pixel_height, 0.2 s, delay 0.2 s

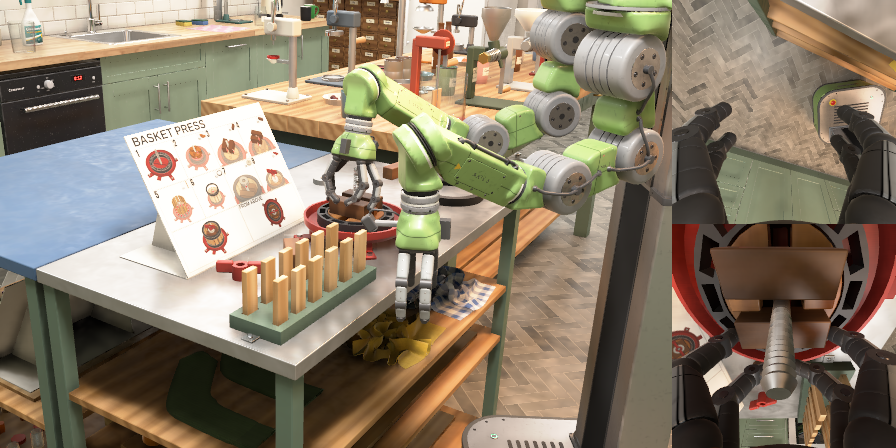R 36 532 1546, -13 97 -20, 85 1 -53, 88, tips 19 -53 146, 18 51 147, -18 14 142, -18 -14 142. L 145 535 1090, 4 100 -1, 21 0 98, 109, tips 18 63 147, 18 -62 147, -18 -62 147, -18 62 147. Base. Camera 630, 1 36 93, 100 -2 0

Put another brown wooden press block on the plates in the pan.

R345200097500500500517t499490500i500511500m500524503r500476503 L400286102497531495495t500498500i500504499m500504499r500496499 B500500500
